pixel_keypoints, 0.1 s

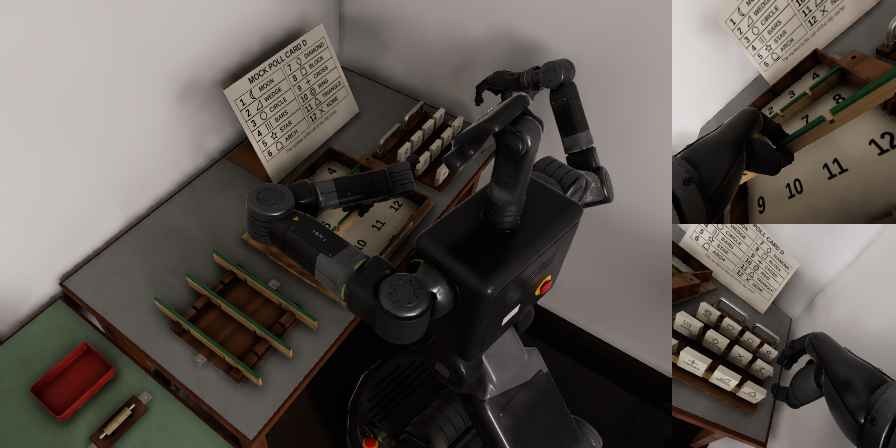R 431 -338 1570, -20 50 84, -77 -61 18, 30, tips 15 24 124, 24 70 125, 6 69 125, -10 40 66, -22 39 60. L 57 -34 1413, -3 62 78, 80 48 -36, 1, tips 15 -37 124, 24 -53 126, 6 -54 125, -10 -43 56, -22 -42 51. Base. Camera 1150, 1 -64 -77

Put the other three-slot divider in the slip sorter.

R668276500657331500641314501t500499500i500500500m500500500r500500499l500500500 L524431503523482503519478501t502487495i498509496m500506497r500500500l501501500 B500500500
